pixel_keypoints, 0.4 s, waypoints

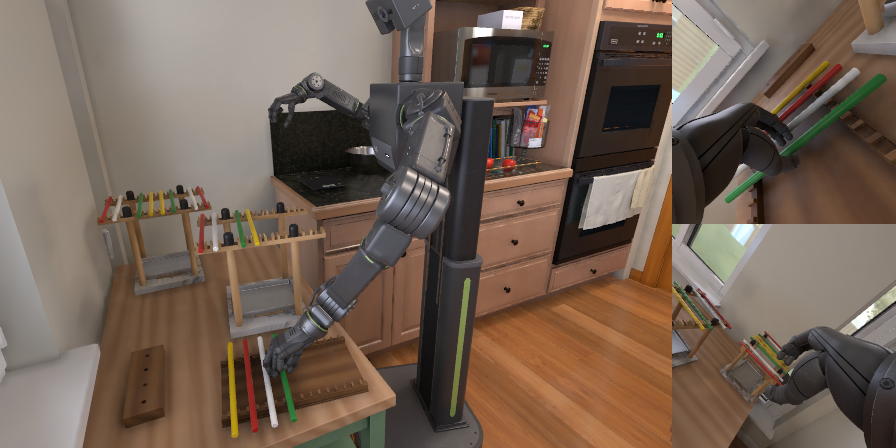R -201 -367 1355, -29 95 10, -73 -15 -66, 38, tips 12 13 105, 20 64 106, 5 65 106, -8 34 56, -18 33 50. L -117 319 829, -14 94 30, 95 4 32, 21, tips 13 -23 104, 20 -56 105, 6 -56 105, -9 -34 56, -18 -33 50. Base. Camera 614, -2 -94 -35

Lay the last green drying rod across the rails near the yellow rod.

R452297500449349497438343503t500500500i500500500m500500500r500500500l500500500 L451645501453715498439717502t500495500i500505500m500505500l500500500 B500500500
